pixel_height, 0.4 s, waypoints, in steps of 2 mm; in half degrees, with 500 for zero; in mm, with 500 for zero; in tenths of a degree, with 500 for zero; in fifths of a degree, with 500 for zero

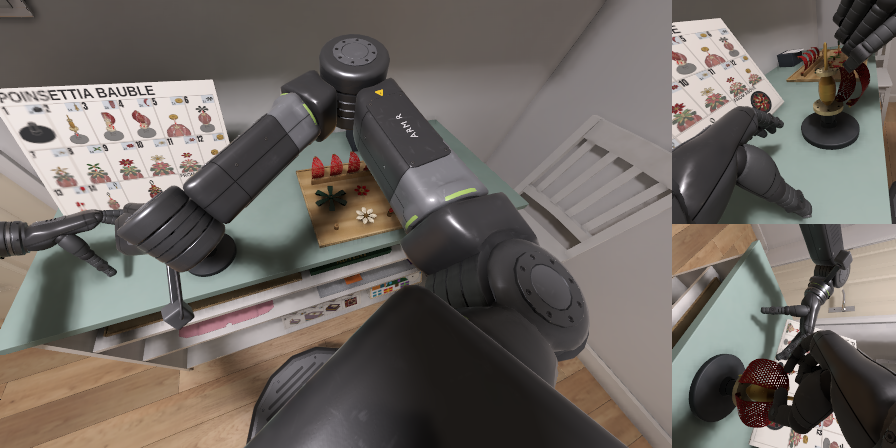R -274 369 231, -8 79 60, -99 -1 -13, 12, tips 17 27 106, 18 64 108, 6 44 68, -10 41 61, -21 40 55. L -414 448 249, 54 84 -1, -46 29 -84, 96, tips 15 12 123, 21 -106 124, 4 -106 125, -13 -107 122, -28 -104 102. Base. Head -43 49. Camera 1309, 6 80 60, 100 -7 0

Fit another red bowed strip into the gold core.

R178230469500500500498t500501499i500498499m500500500r500500500l501500500 L130246430500500500500 B500500500
